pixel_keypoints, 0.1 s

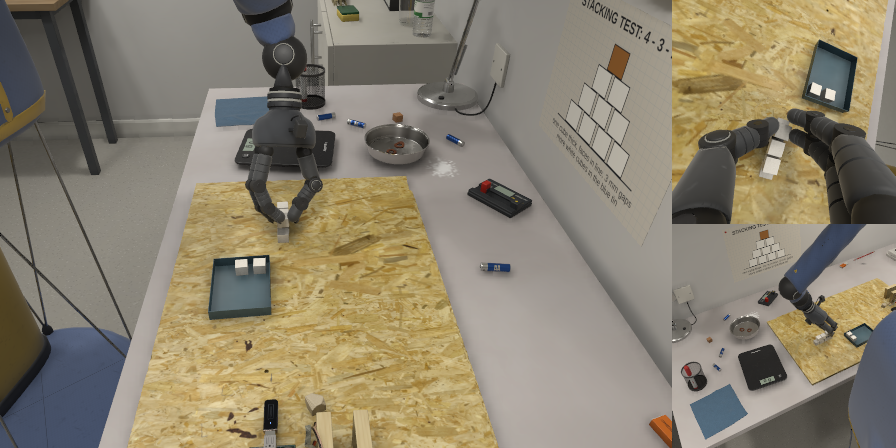R -92 -22 939, -2 99 12, -92 3 -38, 11, tips 0 -18 176, 15 13 176, -15 17 178. Base. Camera 613, 0 -80 -60

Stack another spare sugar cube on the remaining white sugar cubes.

R448384508453484505442485510t500504499i500500500m500494498 B500500500
